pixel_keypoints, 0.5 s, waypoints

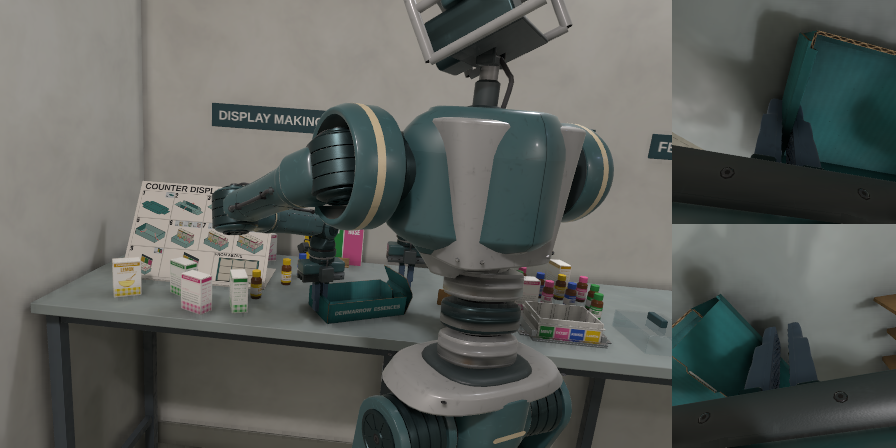R 191 172 1289, -6 97 22, 100 6 1, 10. L -44 209 1187, -7 98 21, 91 -3 41, 6. Base. Camera 482, 7 -97 -21

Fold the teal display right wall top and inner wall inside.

R574512498559576485580573508 L485554501489620502476622499 B500500500
